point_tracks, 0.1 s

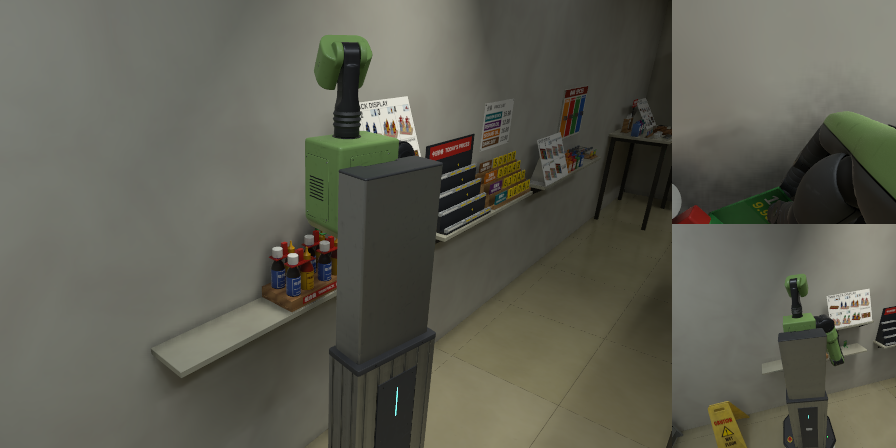R -52 -40 1761, 0 65 76, -67 -56 48, 0, tips 16 42 124, 17 54 125, 6 45 63, -10 43 55. Base. Camera 844, 2 -93 -36
0: (319.7, 188.2, 1.670)
1: (322.2, 213.3, 1.756)
2: (318.5, 210.3, 1.765)
3: (0.016, 0.042, 0.124)
4: (0.017, 0.054, 0.125)
5: (0.006, 0.045, 0.063)
6: (-0.010, 0.043, 0.055)
base: (0.000, 0.000, 0.000)

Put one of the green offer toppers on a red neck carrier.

0: (320.0, 192.6, 1.676)
1: (322.2, 217.6, 1.762)
2: (318.5, 214.5, 1.771)
3: (0.017, 0.051, 0.120)
4: (0.018, 0.046, 0.122)
5: (0.006, 0.045, 0.062)
6: (-0.010, 0.043, 0.056)
